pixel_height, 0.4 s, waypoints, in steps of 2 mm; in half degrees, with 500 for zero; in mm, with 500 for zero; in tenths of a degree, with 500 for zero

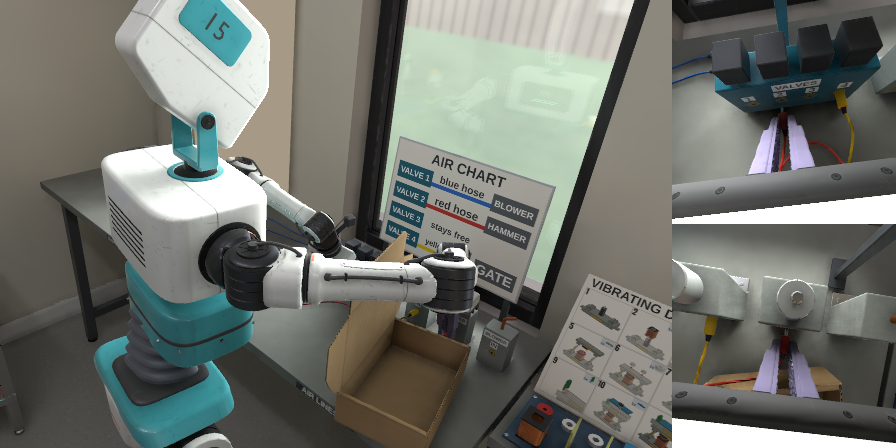R 340 815 1000, 15 97 17, 75 0 -67, 13. L 95 814 1205, 35 85 39, 74 0 -67, 13. Base. Camera 1669, 4 47 88, 100 -8 0

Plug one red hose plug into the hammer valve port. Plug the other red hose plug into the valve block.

R449329429503500498487 L346280428500500500487 B500500500
